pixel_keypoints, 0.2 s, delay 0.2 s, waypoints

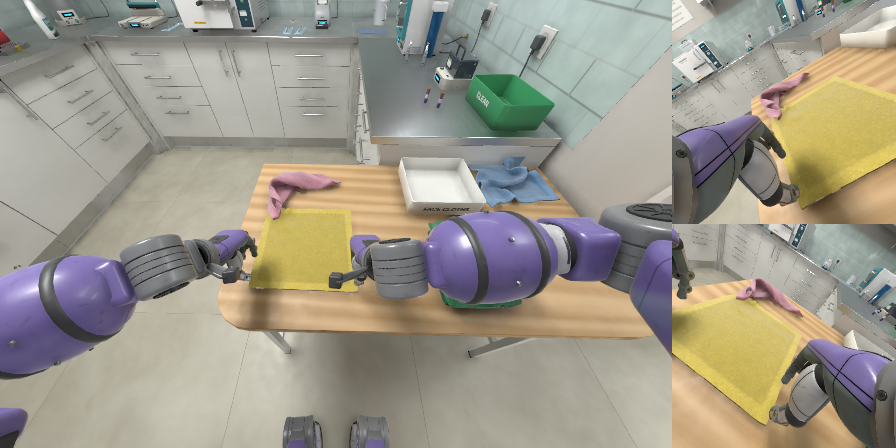R 45 106 510, -7 65 75, -7 -76 65, 22, tips 15 21 125, 15 73 126, 6 44 75, -10 40 67. L -197 92 515, 10 61 79, -2 79 -61, 27, tips 15 -18 124, 15 -76 125, 6 -44 74, -10 -40 66. Base. Head 0 52. Camera 1310, 0 -62 -78

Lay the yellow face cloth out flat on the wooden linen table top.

R526521500518580503517552509t500496500i500503500m500500499r500500500 L392518509413573511418550503t500500500i500501500m500500499r500500499 B500500500
